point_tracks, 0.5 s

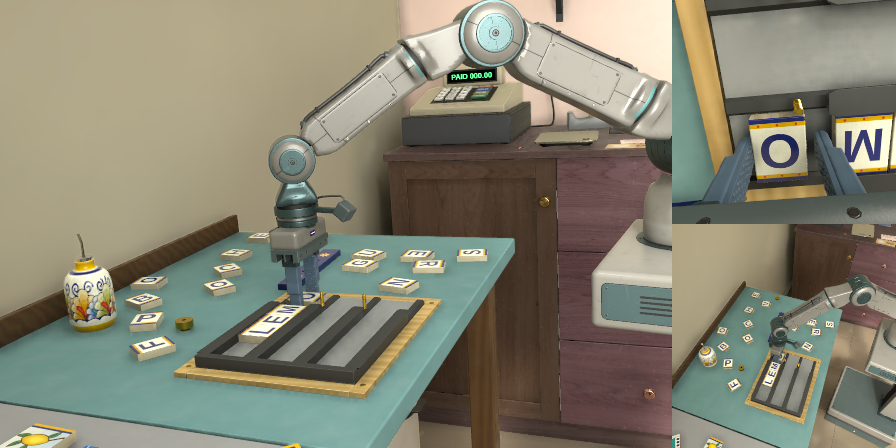R -50 117 1194, 9 97 22, -39 24 -89, 49. Base. Camera 398, -8 -97 -22
0: (296.8, 223.3, 1.168)
1: (313.0, 289.3, 1.225)
2: (294.7, 303.1, 1.164)
base: (0.000, 0.000, 0.000)

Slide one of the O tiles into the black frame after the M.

0: (283.4, 229.9, 1.127)
1: (300.8, 297.8, 1.184)
2: (281.2, 312.6, 1.123)
